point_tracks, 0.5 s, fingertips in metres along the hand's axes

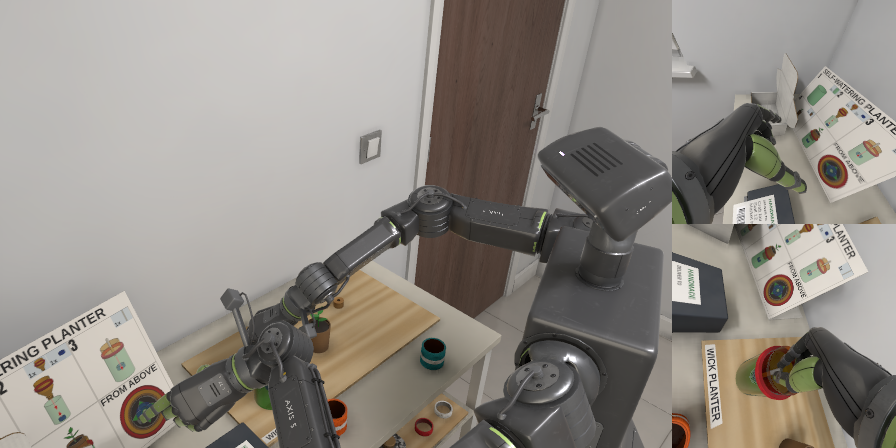R -140 283 1182, 0 80 60, -100 3 -4, 0, tips 16 37 125, 16 56 127, 6 44 69, -10 41 61, -21 40 55. L -255 276 898, -53 35 77, 67 -39 64, 72, tips 15 12 123, 15 -106 124, 6 -44 75, -10 -40 66, -21 -39 60. Base. Camera 982, 1 -85 -52
0: (263.9, 317.4, 1.110)
1: (273.2, 357.2, 1.182)
2: (263.6, 357.6, 1.182)
3 thumb: (0.016, 0.037, 0.125)
4 index: (0.016, 0.056, 0.127)
5 middle: (0.006, 0.044, 0.069)
6 ring: (-0.010, 0.041, 0.061)
7 little: (-0.021, 0.040, 0.055)
10: (201.7, 386.1, 0.806)
11: (199.1, 379.3, 0.927)
12: (150.4, 412.8, 0.869)
13 thumb: (0.015, 0.012, 0.123)
14 index: (0.015, -0.106, 0.124)
15 middle: (0.006, -0.044, 0.075)
16 ring: (-0.010, -0.040, 0.066)
17 little: (-0.021, -0.039, 0.060)
base: (0.000, 0.000, 0.000)

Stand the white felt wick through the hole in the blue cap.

0: (263.4, 311.0, 1.102)
1: (274.3, 351.4, 1.174)
2: (261.6, 351.9, 1.173)
3 thumb: (0.015, 0.032, 0.125)
4 index: (0.016, 0.061, 0.126)
5 middle: (0.006, 0.044, 0.071)
6 ring: (-0.010, 0.041, 0.063)
7 little: (-0.021, 0.040, 0.056)
10: (201.7, 386.2, 0.805)
11: (199.0, 379.4, 0.927)
12: (150.5, 412.7, 0.869)
14 index: (0.016, -0.105, 0.124)
16 ring: (-0.010, -0.040, 0.065)
